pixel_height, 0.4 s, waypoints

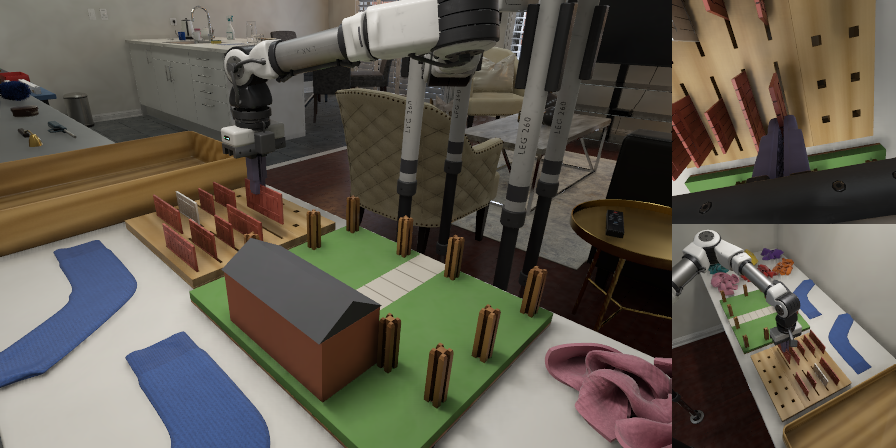R -153 299 788, 0 100 0, 72 0 69, 3. Base. Camera 406, 0 43 90, 100 0 0

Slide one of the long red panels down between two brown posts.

R277162170500474500497
